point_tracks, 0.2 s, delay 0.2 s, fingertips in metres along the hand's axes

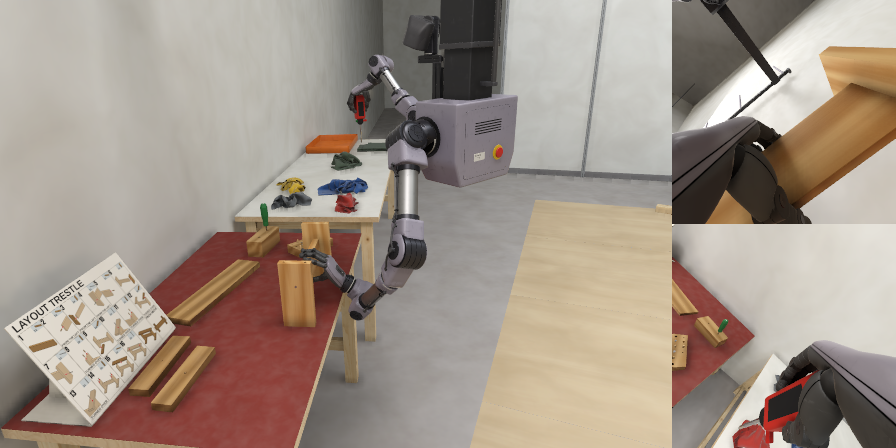R 106 -517 2133, 2 88 47, -99 -5 13, 31, tips -6 20 121, 22 63 123, 5 71 125, -14 78 122, -32 66 110. L -102 147 1606, -98 6 18, 11 94 31, 89, tips 15 5 124, 26 -103 125, 5 -96 126, -15 -99 122, -39 -99 105. Base. Camera 801, -6 -94 -34
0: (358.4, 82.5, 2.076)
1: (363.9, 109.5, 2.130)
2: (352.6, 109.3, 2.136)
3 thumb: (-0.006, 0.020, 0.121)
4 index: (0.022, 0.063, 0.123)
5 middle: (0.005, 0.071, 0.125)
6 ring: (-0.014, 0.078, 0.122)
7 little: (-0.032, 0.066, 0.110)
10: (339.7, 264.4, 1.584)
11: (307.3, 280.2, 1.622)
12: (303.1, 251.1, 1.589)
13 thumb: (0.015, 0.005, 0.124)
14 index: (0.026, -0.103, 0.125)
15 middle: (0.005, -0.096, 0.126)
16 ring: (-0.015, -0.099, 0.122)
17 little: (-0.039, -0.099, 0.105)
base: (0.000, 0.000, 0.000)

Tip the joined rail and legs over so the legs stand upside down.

0: (358.3, 82.1, 2.076)
1: (362.2, 109.2, 2.130)
2: (354.2, 109.0, 2.135)
3 thumb: (0.012, 0.066, 0.105)
4 index: (0.020, 0.040, 0.113)
5 middle: (0.005, 0.053, 0.117)
6 ring: (-0.012, 0.070, 0.121)
7 little: (-0.030, 0.066, 0.109)
10: (339.6, 264.4, 1.584)
11: (307.3, 281.1, 1.624)
12: (302.9, 250.1, 1.588)
13 thumb: (0.015, 0.008, 0.124)
14 index: (0.026, -0.106, 0.124)
15 middle: (0.005, -0.101, 0.125)
16 ring: (-0.016, -0.103, 0.122)
17 little: (-0.038, -0.096, 0.106)
